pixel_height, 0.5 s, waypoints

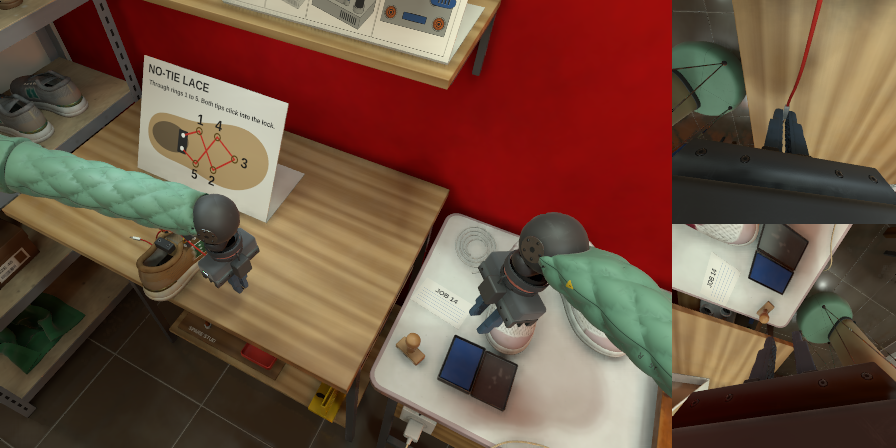R 242 732 371, -26 96 -5, 21 0 -98, 24. L -206 854 512, 6 100 -4, 63 0 77, 6. Base. Camera 928, -1 79 62, 100 1 0

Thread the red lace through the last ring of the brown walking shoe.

R481318195 L250295054500500500501 B500500500
